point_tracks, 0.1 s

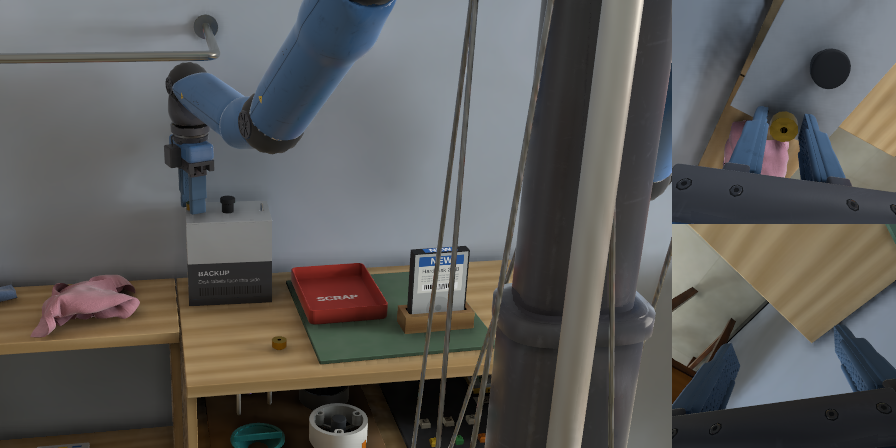R 445 -63 1836, -3 88 46, -93 -20 31, 94. L -262 -38 1779, -2 93 38, 51 33 -80, 32. Base. Camera 813, 3 -93 -37
0: (579.7, 130.9, 1.780)
1: (600.9, 195.6, 1.818)
2: (540.4, 184.3, 1.854)
10: (189.8, 139.4, 1.734)
11: (197.7, 206.8, 1.758)
12: (186.6, 197.7, 1.800)
base: (0.000, 0.000, 0.000)

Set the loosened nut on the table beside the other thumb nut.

10: (190.1, 139.8, 1.734)
11: (190.4, 208.5, 1.751)
12: (193.9, 197.1, 1.806)
